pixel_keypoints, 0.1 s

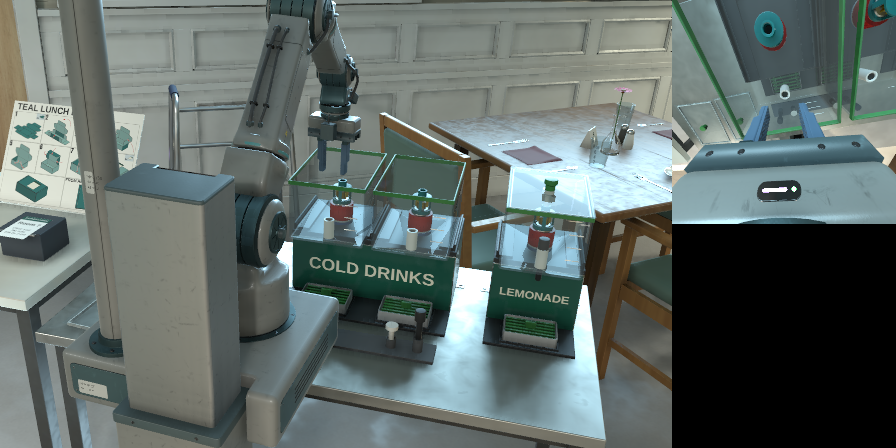R -7 -131 1635, -3 91 42, 93 18 -32, 42. Base. Camera 1620, 3 -91 -42

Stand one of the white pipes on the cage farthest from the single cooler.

R492345467480419468502426467 B500500500
